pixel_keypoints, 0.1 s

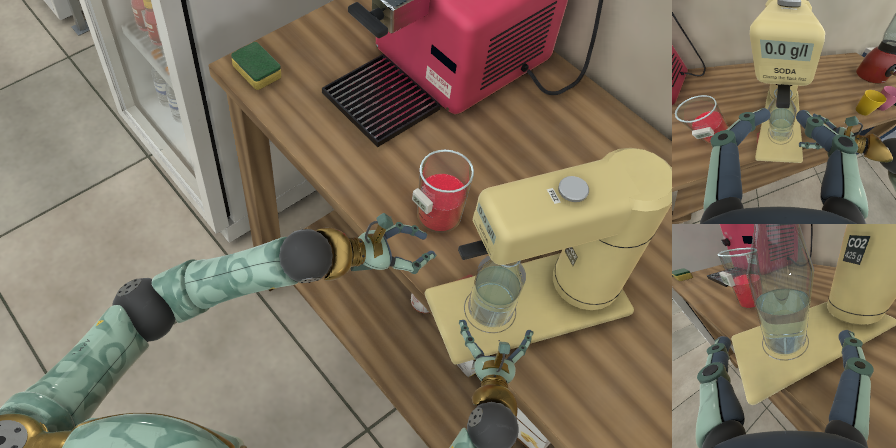R 239 159 1184, 17 -66 73, 98 14 -11, 83, tips 0 -50 96, 0 49 97. L 119 29 1066, 91 -6 41, 30 79 -54, 20, tips 0 15 97, 0 -16 97. Camera 1179, -1 -56 -83

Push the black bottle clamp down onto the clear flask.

R657716531625616528691631528 L518539507600543509593516504t500494500i500505500
